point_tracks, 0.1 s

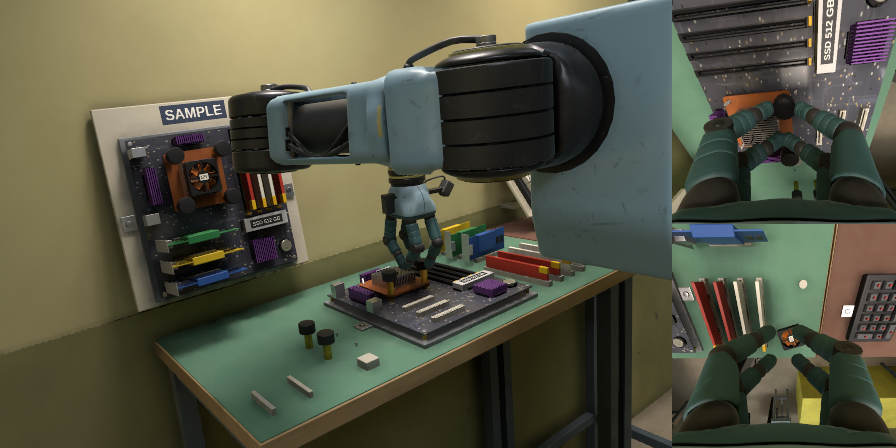R 427 -54 1040, 11 97 22, 81 -22 54, 16, tips 19 -16 131, 19 16 131, -19 16 131, -19 -17 131. L 131 63 919, 11 97 22, 48 14 -87, 17, tips 19 17 130, 19 -17 130, -19 -5 126, -19 5 126. Base. Camera 350, -11 -97 -22
0: (557.9, 131.4, 1.014)
1: (553.6, 196.5, 1.031)
2: (564.9, 192.9, 1.050)
3: (0.019, -0.016, 0.131)
4: (0.019, 0.016, 0.131)
5: (-0.019, 0.016, 0.131)
6: (-0.019, -0.017, 0.131)
10: (407.0, 190.5, 0.892)
11: (419.4, 262.8, 0.903)
12: (406.2, 258.3, 0.935)
13: (0.019, 0.017, 0.130)
14: (0.019, -0.017, 0.130)
15: (-0.019, -0.005, 0.126)
16: (-0.019, 0.005, 0.126)
base: (0.000, 0.000, 0.000)

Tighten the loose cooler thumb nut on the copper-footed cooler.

0: (557.9, 131.4, 1.014)
1: (553.7, 196.6, 1.031)
2: (564.9, 193.0, 1.050)
3: (0.018, -0.016, 0.131)
4: (0.019, 0.017, 0.131)
6: (-0.019, -0.016, 0.131)
10: (404.5, 188.6, 0.904)
11: (410.2, 259.9, 0.919)
12: (410.4, 255.9, 0.941)
13: (0.018, -0.014, 0.113)
14: (0.019, 0.027, 0.098)
15: (-0.019, 0.026, 0.101)
16: (-0.019, -0.026, 0.101)
